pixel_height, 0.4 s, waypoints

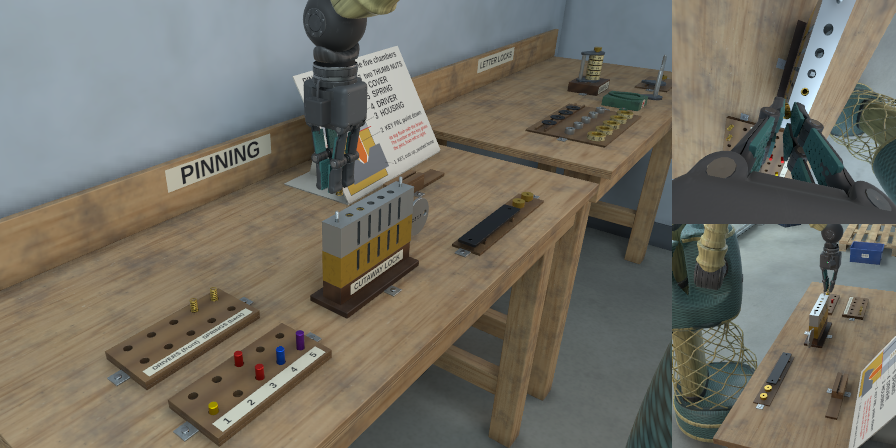R -3 351 832, -1 100 0, 77 0 -64, 11. Camera 564, 0 46 89, 100 1 0

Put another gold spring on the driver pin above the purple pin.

R366175203500500499497
